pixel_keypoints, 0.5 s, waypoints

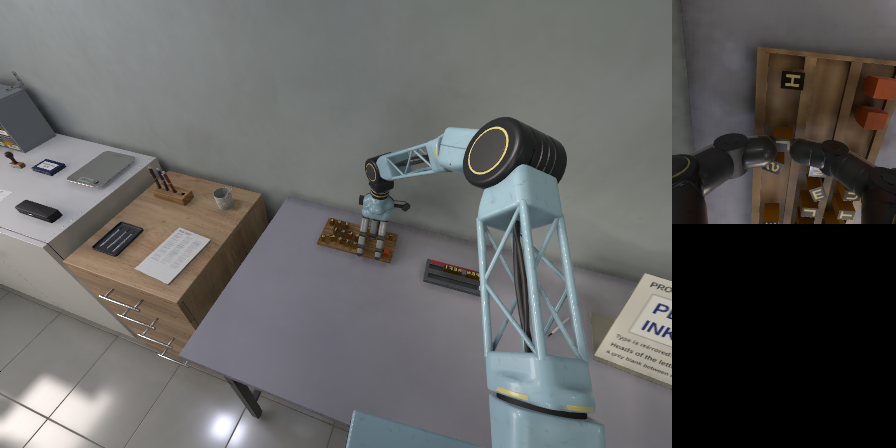R 141 25 1167, 1 69 73, -27 70 -66, 10, tips 0 -19 158, 30 114 165, 0 15 160, -30 113 166. Camera 1645, 0 -69 -72

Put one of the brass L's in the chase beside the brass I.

R548464460546498462544504468t500505497i500485509m500493496r500486509
